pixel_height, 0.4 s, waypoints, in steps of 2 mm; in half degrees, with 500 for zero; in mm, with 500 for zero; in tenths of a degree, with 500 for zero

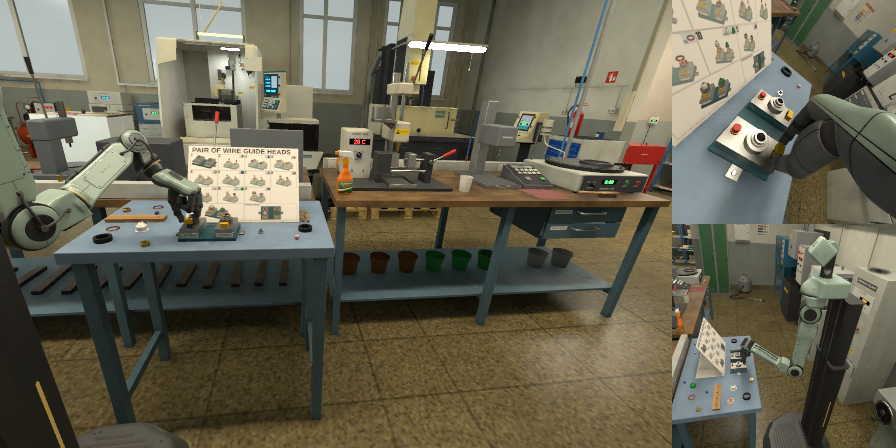R -463 380 966, 0 100 0, 99 0 13, 9, tips 20 36 149, 21 75 151, 8 54 76, -14 51 68. Base. Camera 1320, 2 37 93, 100 -5 0

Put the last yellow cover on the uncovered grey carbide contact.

R188218467500500500491t501509498i501491498m500500500r500500500
